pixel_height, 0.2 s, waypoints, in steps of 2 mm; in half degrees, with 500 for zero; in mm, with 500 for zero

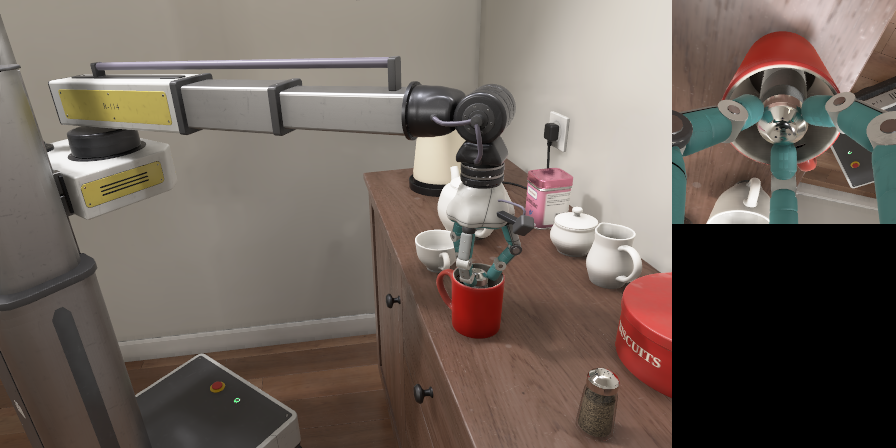R 188 406 670, -1 100 0, -99 -1 12, 29, tips 0 -23 146, 18 11 147, -20 11 146. Camera 1348, -3 42 91, 100 8 0

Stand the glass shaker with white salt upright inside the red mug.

R476271471500499500503t500499500i501501501m499501500
